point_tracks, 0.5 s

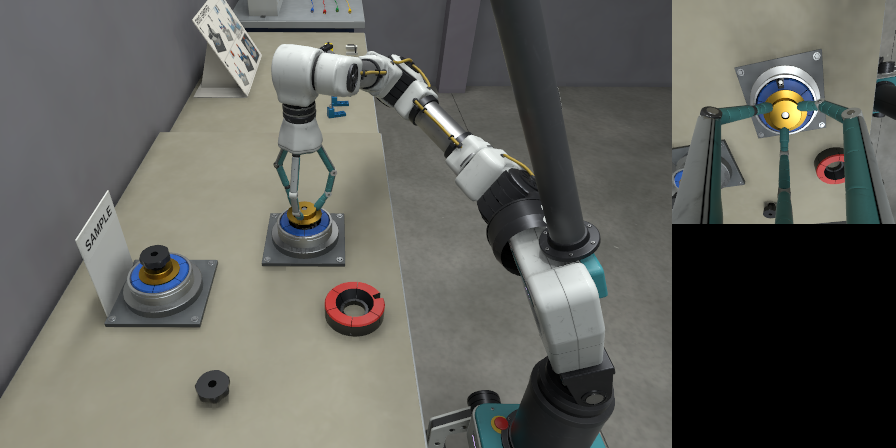R -68 -34 1027, -1 79 61, 75 41 -52, 41, tips 0 -26 198, 25 15 199, -22 13 199. Base. Camera 693, 0 -79 -62
0: (300.1, 155.9, 0.953)
1: (291.7, 201.0, 1.042)
2: (312.9, 212.5, 1.011)
3: (0.000, -0.026, 0.198)
4: (0.025, 0.015, 0.199)
5: (-0.022, 0.013, 0.199)
base: (0.000, 0.000, 0.000)

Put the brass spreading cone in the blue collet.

0: (300.9, 162.3, 0.961)
1: (295.1, 207.8, 1.046)
2: (310.9, 216.6, 1.023)
3: (0.001, -0.001, 0.191)
4: (-0.013, -0.008, 0.181)
5: (0.013, -0.003, 0.184)
